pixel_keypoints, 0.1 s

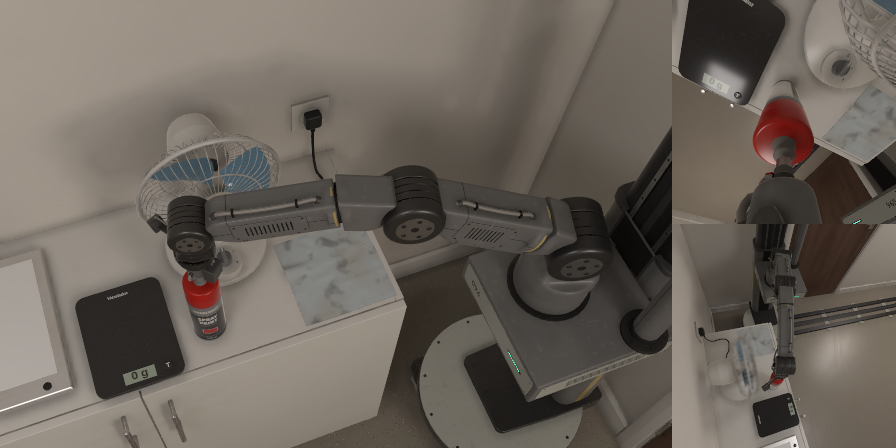R -241 103 1452, -6 51 86, 42 -77 49, 0. Base. Camera 1498, 4 -51 -86

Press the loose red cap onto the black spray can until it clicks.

R359547515363601514369587514
